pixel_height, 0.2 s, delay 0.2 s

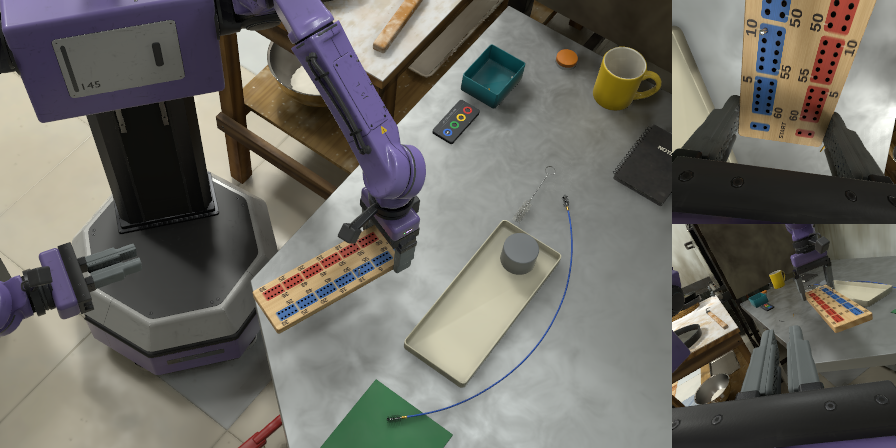R -294 1289 727, 90 7 42, 41 15 -90, 13. L 95 1390 816, 0 100 1, -53 0 85, 80. Camera 1485, 1 85 52, 100 -1 0

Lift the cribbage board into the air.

R129258196500500500500 L383261107499543500490
